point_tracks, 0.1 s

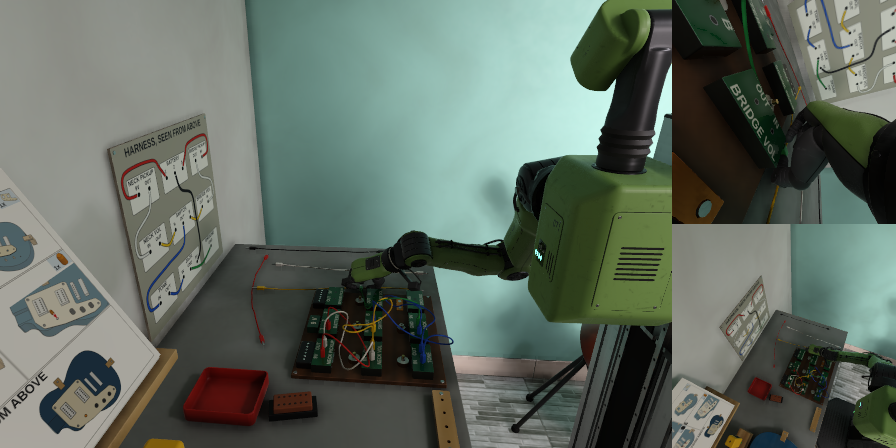R 68 176 1164, -9 57 82, -100 -7 -6, 13, tips 18 27 106, 17 67 108, 6 44 74, -10 40 66. Base. Camera 1412, -2 -92 -38
0: (366.9, 266.1, 1.066)
1: (366.0, 288.2, 1.165)
2: (354.1, 287.4, 1.163)
3: (0.018, 0.027, 0.106)
4: (0.017, 0.067, 0.108)
5: (0.006, 0.044, 0.074)
6: (-0.010, 0.040, 0.066)
base: (0.000, 0.000, 0.000)

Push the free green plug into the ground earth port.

0: (366.9, 266.3, 1.066)
1: (365.8, 288.3, 1.165)
2: (354.4, 287.5, 1.163)
3: (0.018, 0.029, 0.106)
4: (0.017, 0.064, 0.108)
6: (-0.010, 0.041, 0.065)
